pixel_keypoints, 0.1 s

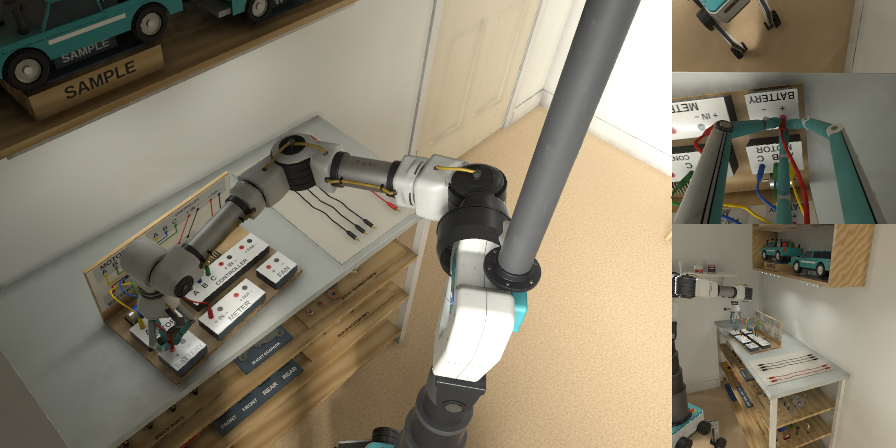R -378 269 1407, -5 68 73, -97 15 -20, 5, tips 0 -11 198, 5 5 199, -7 4 198. Base. Camera 2107, 4 -68 -73

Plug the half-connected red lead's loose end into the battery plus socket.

R327635507344676508326681506t500519492i478482488m525486488
